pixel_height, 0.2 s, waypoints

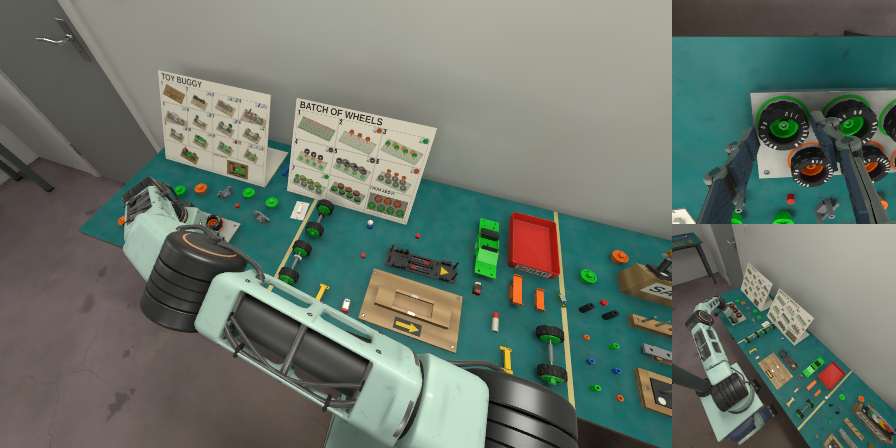R -372 723 438, 2 97 23, -100 0 9, 63. Base. Camera 767, 0 82 57, 100 0 0

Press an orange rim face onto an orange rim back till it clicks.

R205237063500500500500 B500499500
